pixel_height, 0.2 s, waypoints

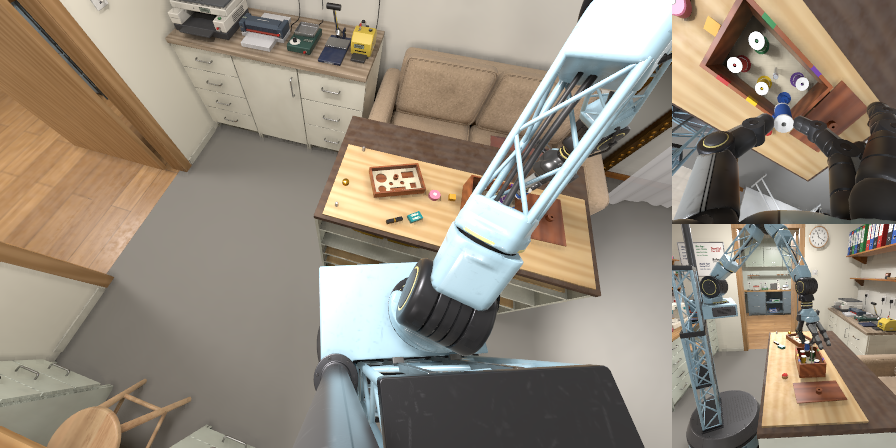R 683 754 500, 5 100 2, 93 -6 37, 24, tips 0 -25 176, 30 111 167, 0 22 178, -30 112 167. Camera 951, 0 90 43, 100 0 0

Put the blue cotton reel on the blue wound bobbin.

R526196158500507499486t500503499i500500500m500496499r500500500
